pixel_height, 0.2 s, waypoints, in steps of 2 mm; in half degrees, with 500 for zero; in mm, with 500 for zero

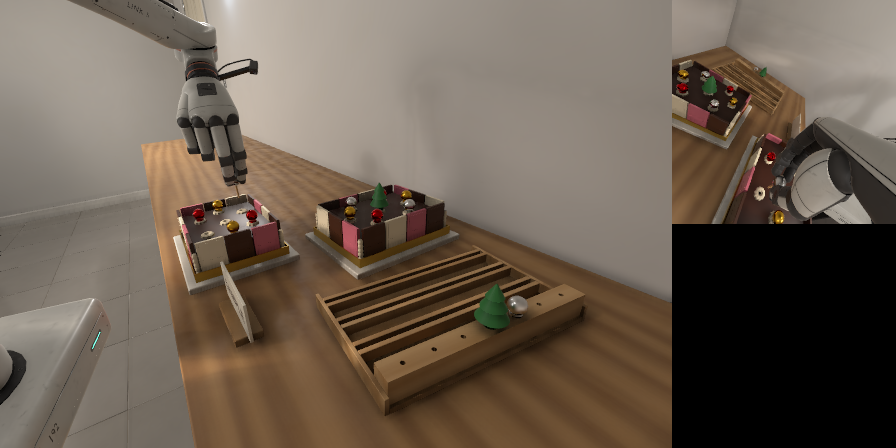R -226 171 671, 1 100 -1, 34 -1 -94, 13, tips 21 47 177, 34 81 178, 9 83 179, -15 61 79, -31 60 72. Camera 1121, -3 41 91, 100 6 0

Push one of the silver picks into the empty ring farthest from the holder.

R233173475501500500487t499510497i499497499m499494497r500500500l501500500
